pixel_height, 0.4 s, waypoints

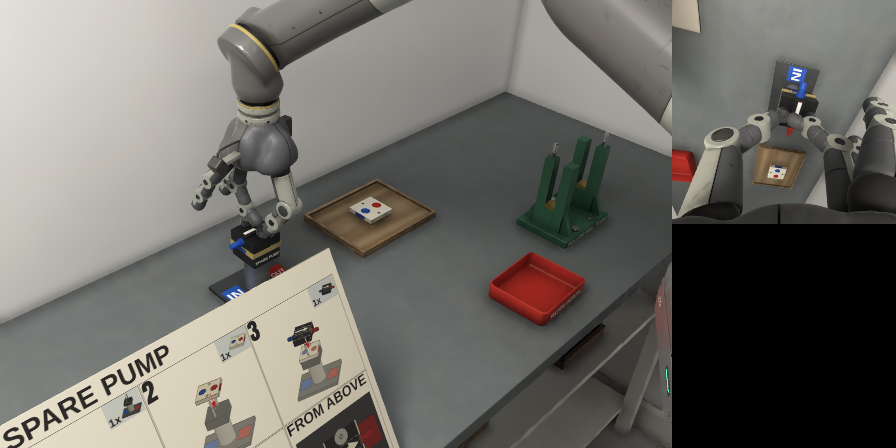R -97 650 941, 0 100 0, -80 0 60, 8, tips 0 -18 175, 30 108 170, 0 14 177, -30 106 170. Base. Camera 803, 2 57 82, 100 -3 0

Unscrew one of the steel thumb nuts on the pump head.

R262220150500399499492t500503499i500499501m500495499r500500500 B500500500
